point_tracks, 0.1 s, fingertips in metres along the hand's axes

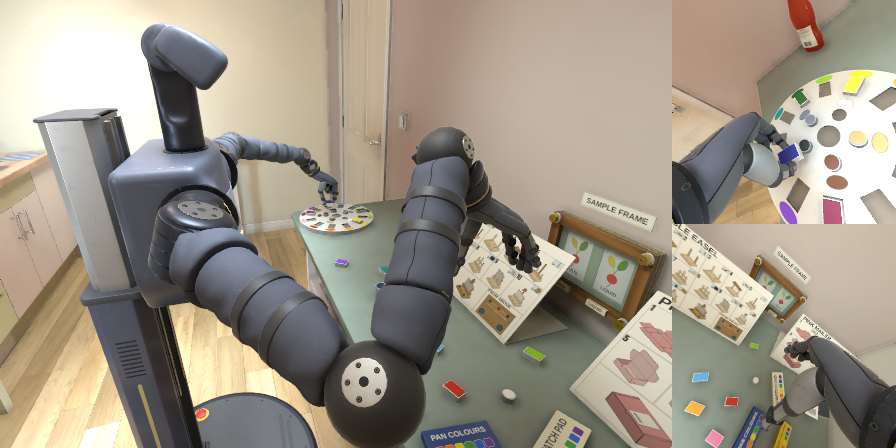R 247 67 608, 2 91 41, 97 -11 21, 96, tips 15 -12 123, 21 106 124, 4 106 125, -13 107 122, -28 104 102. L -29 -98 1561, 2 92 40, -94 15 -30, 10, tips 16 -29 124, 15 -64 125, 7 -45 63, -10 -43 56, -22 -42 51. Base. Camera 604, -2 -91 -41
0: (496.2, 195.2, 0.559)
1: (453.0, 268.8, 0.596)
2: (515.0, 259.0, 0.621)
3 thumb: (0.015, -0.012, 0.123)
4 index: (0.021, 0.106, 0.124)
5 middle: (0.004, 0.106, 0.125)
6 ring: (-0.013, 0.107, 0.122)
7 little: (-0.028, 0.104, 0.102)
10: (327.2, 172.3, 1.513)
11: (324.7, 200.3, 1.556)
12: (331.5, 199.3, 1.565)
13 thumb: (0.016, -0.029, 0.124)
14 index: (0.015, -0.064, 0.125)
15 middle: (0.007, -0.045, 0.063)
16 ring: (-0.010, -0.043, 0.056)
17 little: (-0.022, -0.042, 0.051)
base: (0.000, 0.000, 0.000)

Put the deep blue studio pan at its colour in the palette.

0: (496.5, 195.4, 0.559)
1: (453.1, 269.0, 0.595)
2: (515.2, 259.3, 0.620)
10: (326.2, 172.9, 1.544)
11: (324.8, 200.2, 1.590)
12: (329.2, 199.5, 1.596)
13 thumb: (0.017, -0.043, 0.120)
14 index: (0.017, -0.051, 0.122)
16 ring: (-0.010, -0.043, 0.055)
17 little: (-0.021, -0.041, 0.052)
